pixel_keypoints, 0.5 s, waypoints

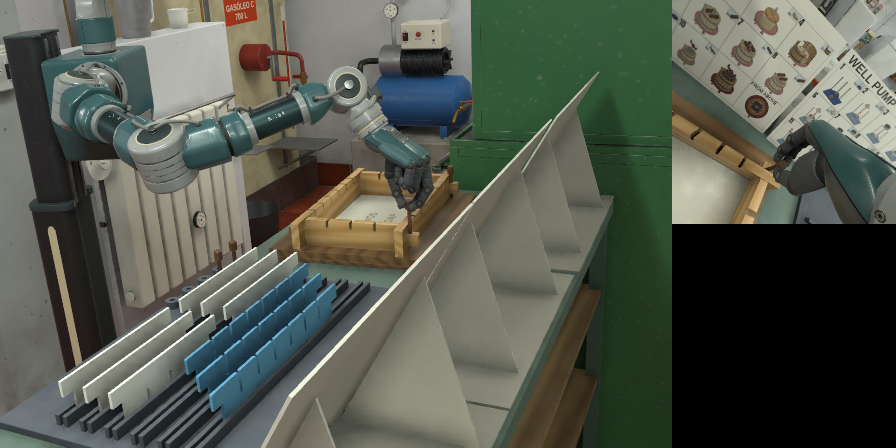R 127 -39 1375, 5 94 33, 93 8 -36, 6, tips 14 35 124, 24 55 125, 6 56 125, -10 43 56, -22 42 51. Base. Camera 551, -7 -94 -34

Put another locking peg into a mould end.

R570376503566474503577476504t499509497i499497499m500493497r499500499l501499500 B500500500
